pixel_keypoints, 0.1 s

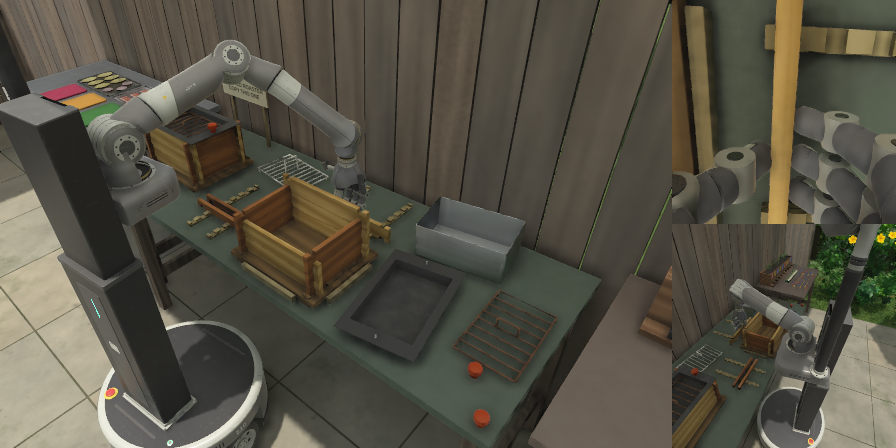R 43 -54 1665, 4 80 60, 67 -47 58, 9, tips 0 -19 175, 30 13 178, 0 13 178, -30 13 178. Base. Camera 1016, -4 -80 -59

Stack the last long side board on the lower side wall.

R510428498510475500513471496t500525488i500486494m500486494r500485494 B500500500
